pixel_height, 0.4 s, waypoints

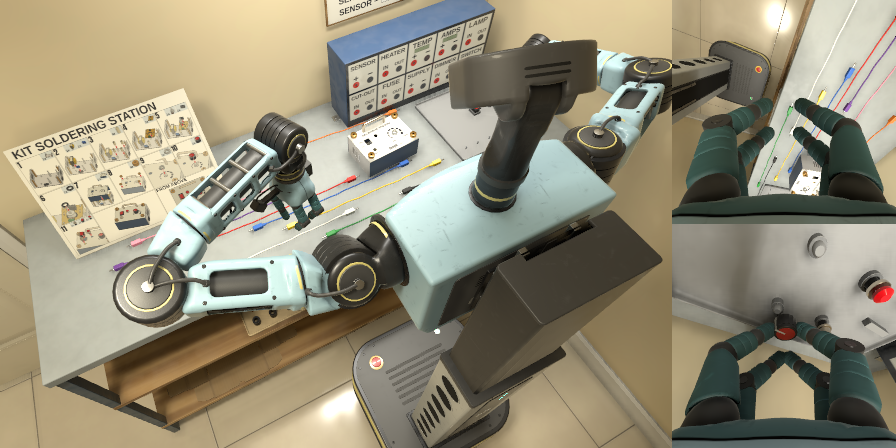R 511 926 1045, 22 91 35, -85 0 53, 16, tips 19 -14 130, 19 18 131, -19 6 130, -19 -4 130. L -117 742 506, 0 100 0, -72 0 70, 21, tips 18 18 131, 19 -19 131, -19 -19 131, -19 19 131. Base. Camera 963, -4 84 54, 100 5 0

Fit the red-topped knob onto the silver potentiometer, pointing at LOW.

R515085081500506500485t500517493i500472486m500475484r500525484 L297213221i500500500m500501500r500500500 B500500500
